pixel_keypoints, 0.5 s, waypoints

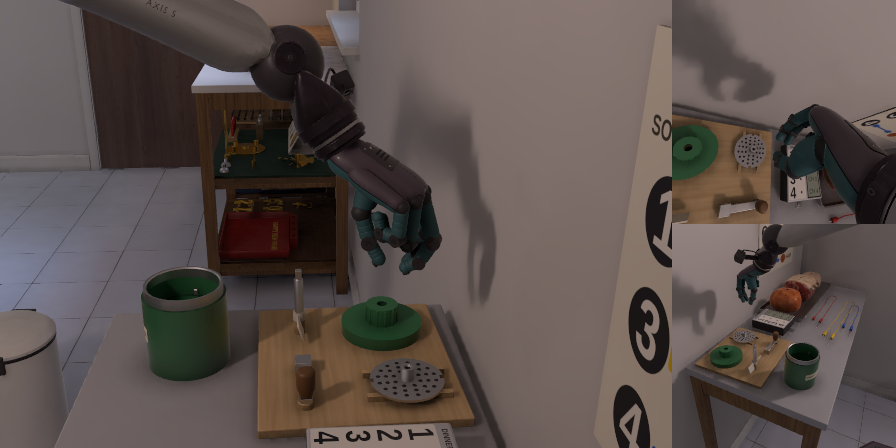R 62 37 810, 0 93 38, 95 12 -28, 17, tips 16 32 123, 23 63 124, 6 64 124, -10 40 65, -22 39 59. Camera 515, 0 -93 -37

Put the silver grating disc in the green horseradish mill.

R577510543556648544591660537t499496502i501503501m500502502r500500501l500500501
